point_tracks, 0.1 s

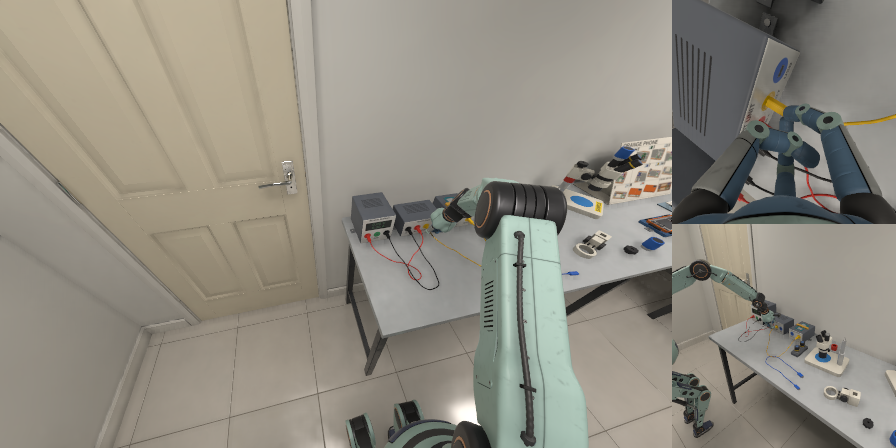R 402 19 948, -6 34 94, 8 94 -33, 14, tips 0 27 99, 6 4 145, -7 8 147. Base. Camera 1498, 0 -71 -70
0: (444.6, 217.2, 0.835)
1: (429.0, 223.7, 0.953)
2: (430.8, 231.4, 0.942)
3: (0.000, 0.027, 0.099)
4: (0.006, 0.004, 0.145)
5: (-0.007, 0.008, 0.147)
base: (0.000, 0.000, 0.000)

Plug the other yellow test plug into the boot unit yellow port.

0: (445.1, 218.9, 0.833)
1: (429.7, 226.6, 0.950)
2: (430.8, 231.1, 0.943)
4: (0.001, 0.004, 0.143)
5: (-0.003, 0.005, 0.145)
